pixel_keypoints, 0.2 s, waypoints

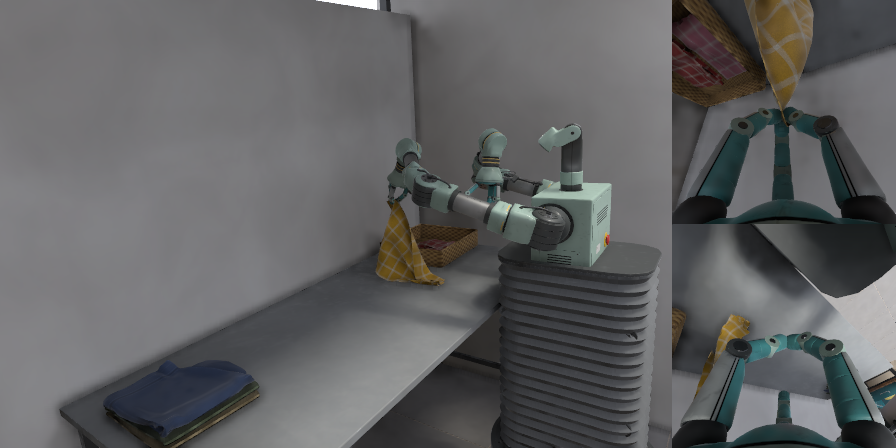R 531 -51 1717, -6 99 9, -51 4 -86, 58, tips 0 -3 143, 5 7 144, -86 49 137. L 229 -95 1947, -16 74 65, -57 47 -68, 0, tips 0 7 148, 5 -7 148, -5 -6 147. Base. Camera 1492, -8 -97 -24

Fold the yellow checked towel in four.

R651426500650477496646477504t500505497i493491495m500500500 L564420491553463482560449502t500464472i462526457m538526457 B500500500
